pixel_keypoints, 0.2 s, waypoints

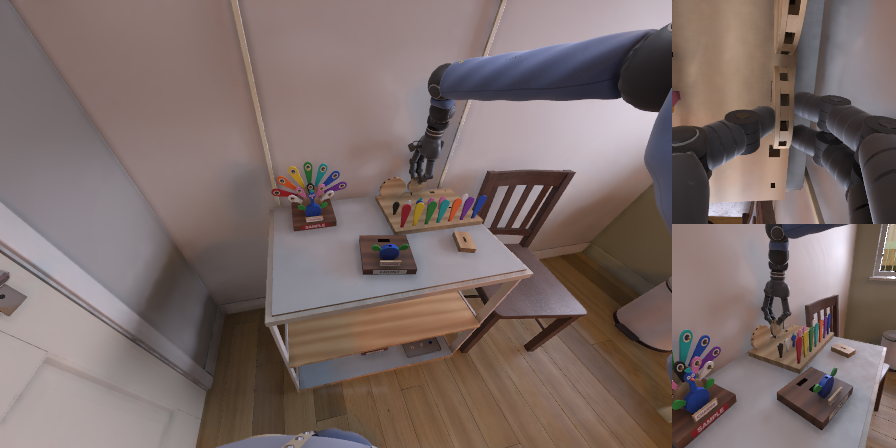R 340 -191 919, -2 68 73, -17 -72 67, 9, tips 0 -17 176, 15 15 177, -15 15 177. Base. Camera 1335, 0 -75 -66

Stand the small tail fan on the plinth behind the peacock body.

R592378470584422477582418468t500514494i500490496m500490496 B500500500
